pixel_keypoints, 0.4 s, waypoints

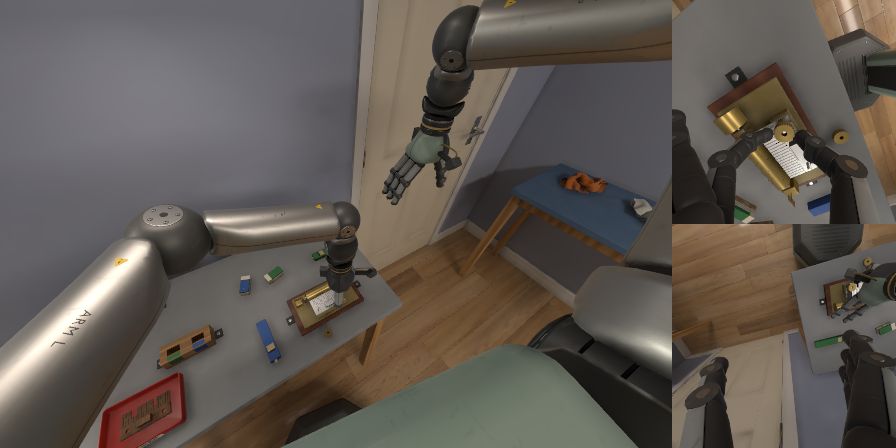R 205 -92 571, 0 70 71, -94 24 -24, 126, tips 0 -75 145, 23 74 147, 0 74 147, -23 74 147. L 10 210 675, 0 70 71, -8 71 -70, 24, tips 0 22 145, 23 -103 129, 0 -20 147, -23 -102 129. Base. Camera 694, 0 -70 -71

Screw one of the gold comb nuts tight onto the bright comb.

R593377500 L504570498502615494504591503t500500500i500500500m500500499r500499499 B500500500
